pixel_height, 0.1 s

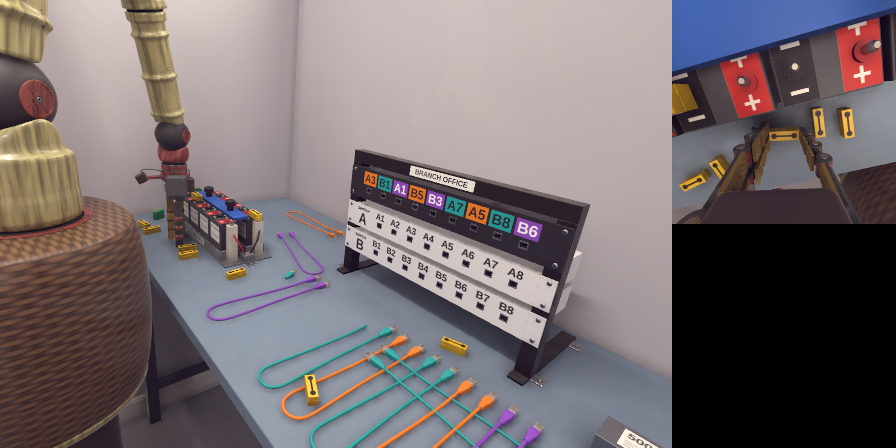R -409 417 989, 0 100 0, 46 0 -89, 46. Base. Camera 440, 3 33 94, 100 -9 0

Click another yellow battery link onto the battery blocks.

R177229040500499500487 B500500500
